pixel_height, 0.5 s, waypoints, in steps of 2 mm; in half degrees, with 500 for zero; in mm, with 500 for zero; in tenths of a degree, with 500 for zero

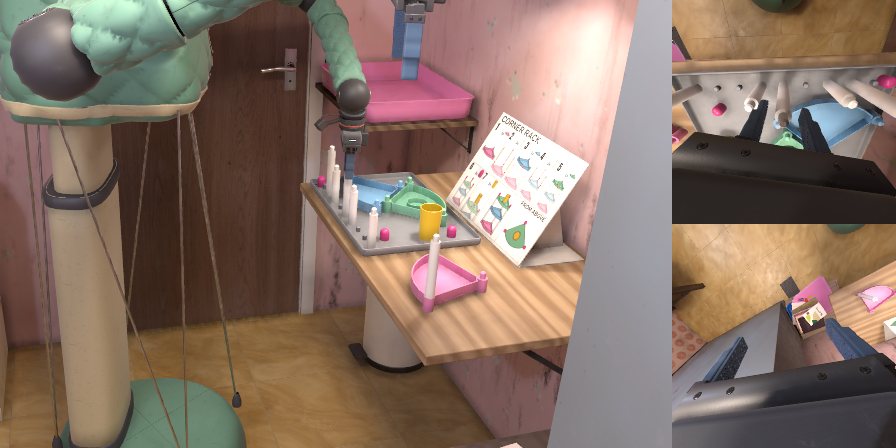R 105 249 1072, 0 100 0, -3 0 100, 110. L 74 776 2014, 0 100 0, -5 0 100, 44. Base. Camera 1712, 2 42 91, 100 -5 0

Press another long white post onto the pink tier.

R403058731 L347175460500500500500 B500500500
